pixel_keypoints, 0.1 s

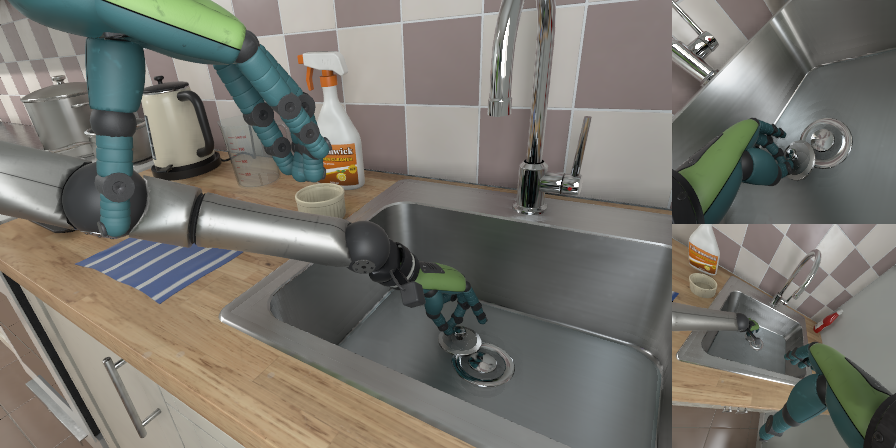R -79 -25 269, 12 89 45, 82 -34 46, 96, tips 15 -12 123, 21 106 124, 4 106 125, -13 107 122, -28 104 102. L 186 166 684, 24 85 47, -92 36 -18, 18, tips 16 -42 124, 24 -100 126, 6 -50 125, -10 -40 65, -21 -39 58. Camera 1245, -12 -89 -45

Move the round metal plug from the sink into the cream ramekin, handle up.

R317127500 L604563500604657501622645499t500500500i500501499m500500500r500500501l501500501
